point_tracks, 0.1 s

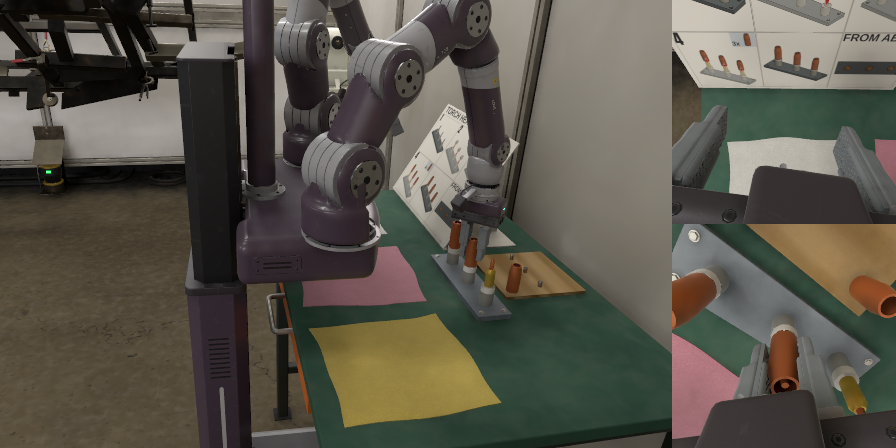R 284 57 1142, -4 91 40, 86 24 -46, 25. L 150 -260 1411, 43 78 47, 4 50 -87, 94. Base. Camera 1414, 4 -91 -41
0: (479.9, 196.7, 1.094)
1: (461.1, 247.7, 1.152)
2: (481.9, 253.4, 1.132)
10: (375.0, 80.2, 1.355)
11: (396.4, 129.8, 1.362)
12: (390.4, 114.8, 1.461)
base: (0.000, 0.000, 0.000)

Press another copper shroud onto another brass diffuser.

0: (478.9, 201.8, 1.098)
1: (465.7, 253.9, 1.151)
2: (475.0, 256.5, 1.142)
10: (375.3, 80.2, 1.356)
11: (396.7, 129.7, 1.362)
12: (390.7, 114.8, 1.461)
